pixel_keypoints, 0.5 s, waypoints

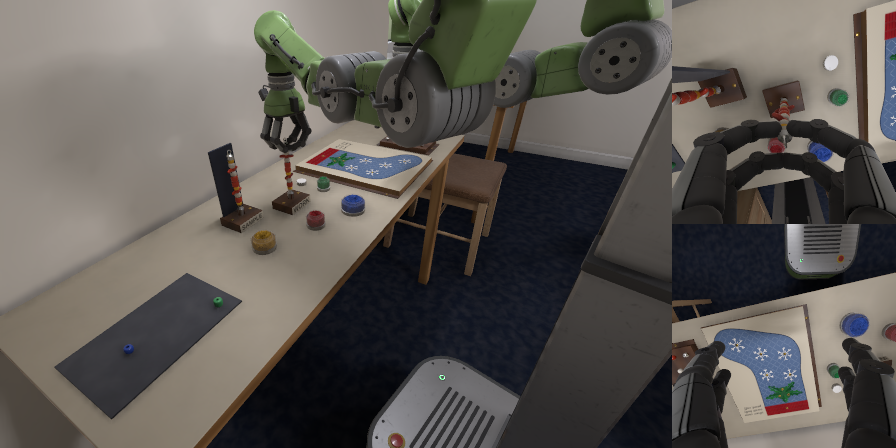R 173 -288 949, 2 83 55, -67 42 -61, 126, tips 18 -74 147, 18 74 147, -18 74 147, -18 -74 147. L -118 -185 876, 3 83 55, 73 -39 56, 3, tips 20 9 129, 18 -10 130, -18 -5 129, -18 5 129. Base. Camera 495, -2 -83 -55

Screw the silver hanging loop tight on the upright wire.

R567270498577332499547351499 L448314502456386500451389503t498480484i500530474m500530473r500470473 B500500500
